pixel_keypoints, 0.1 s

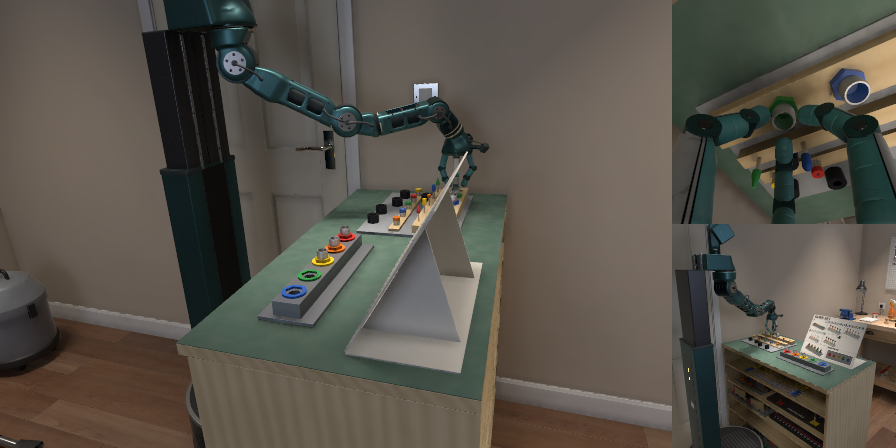R 376 -127 1455, 6 94 34, -97 14 -21, 31, tips 0 -24 152, 21 12 153, -21 12 153. Base. Camera 1332, -7 -94 -33

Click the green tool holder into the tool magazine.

R619388503625443502612446504t500505500i496497500m505497500 B500500500
